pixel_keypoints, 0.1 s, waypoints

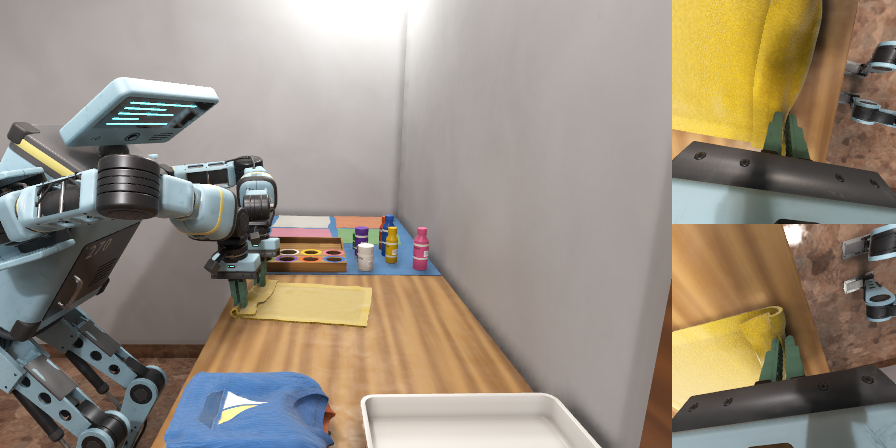R -234 192 1106, 6 94 32, -99 0 16, 6. L -212 161 1248, 3 100 9, -99 1 14, 7. Base. Camera 455, 2 -98 -22

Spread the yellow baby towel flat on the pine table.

R397548500411615499397614500 L421521500416585500428585500 B500500500
